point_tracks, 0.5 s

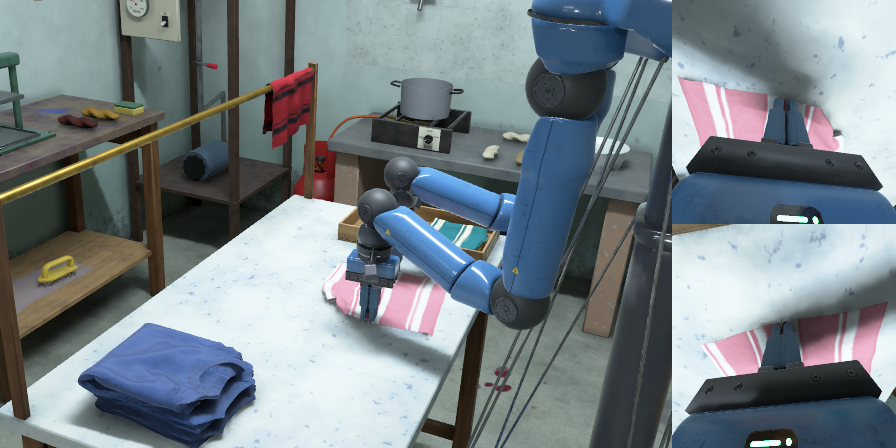R 129 99 1679, -5 92 39, 94 17 -29, 2. L 66 175 1489, -5 92 39, -95 -17 26, 7. Base. Camera 759, 5 -92 -39
0: (396.7, 217.8, 1.632)
1: (387.6, 266.0, 1.682)
2: (397.2, 267.8, 1.676)
10: (372.5, 256.7, 1.441)
11: (361.7, 309.5, 1.492)
12: (374.6, 312.1, 1.485)
base: (0.000, 0.000, 0.000)

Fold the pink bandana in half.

0: (396.7, 196.2, 1.609)
1: (383.4, 244.7, 1.660)
2: (392.1, 246.7, 1.657)
10: (375.3, 235.3, 1.412)
11: (360.8, 288.7, 1.464)
12: (370.6, 291.2, 1.460)
